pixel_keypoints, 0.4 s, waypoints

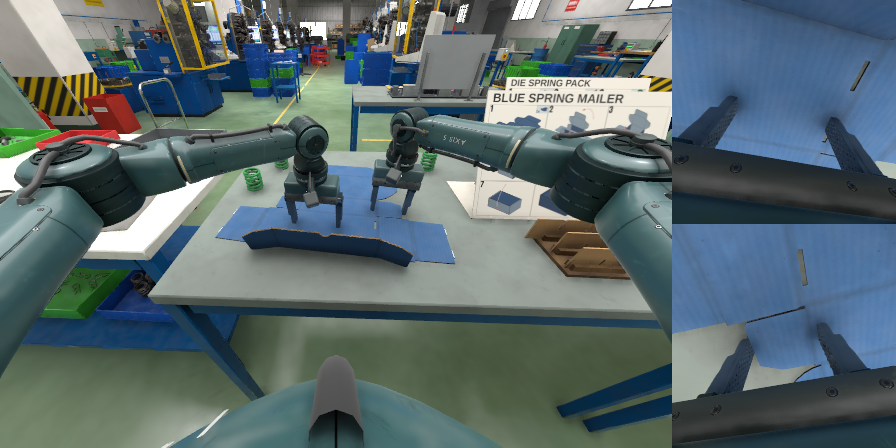R 139 -44 594, -5 76 65, -99 -14 8, 72. L -49 -11 552, 1 70 72, -99 -10 11, 100. Base. Head 0 40. Camera 363, 0 -76 -64

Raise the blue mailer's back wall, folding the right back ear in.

R568403484565472493534460479 L477441524456497519505505518 B500500500
